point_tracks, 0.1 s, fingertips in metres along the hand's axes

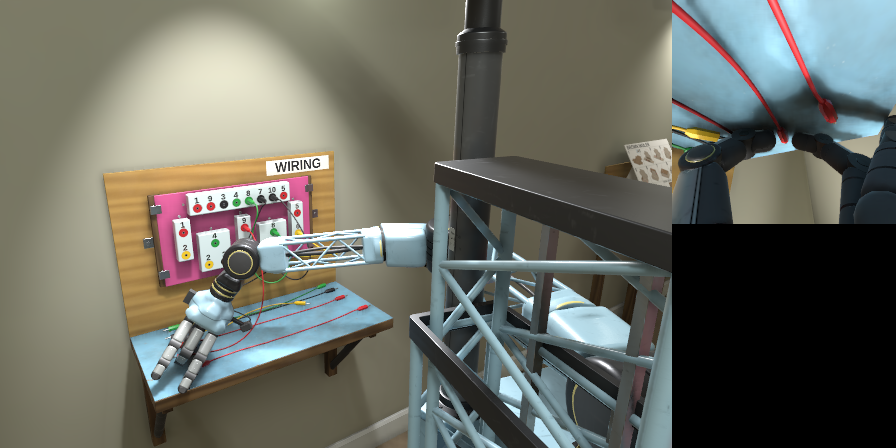R -358 307 1055, -54 83 13, 8 21 -97, 18, tips 0 -22 157, 30 125 157, 0 20 160, -30 125 157. Base. Camera 1342, -1 -96 -29
0: (207.5, 313.3, 1.039)
1: (183.4, 350.8, 1.074)
2: (179.3, 358.9, 1.036)
3 thumb: (0.000, -0.022, 0.157)
4 index: (0.030, 0.125, 0.157)
5 middle: (0.000, 0.020, 0.160)
6 ring: (-0.030, 0.125, 0.157)
base: (0.000, 0.000, 0.000)

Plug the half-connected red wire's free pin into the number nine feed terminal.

0: (208.4, 314.3, 1.040)
1: (183.8, 352.7, 1.070)
2: (180.8, 358.8, 1.042)
3 thumb: (0.000, -0.017, 0.158)
5 middle: (0.000, 0.015, 0.160)
6 ring: (-0.030, 0.124, 0.157)
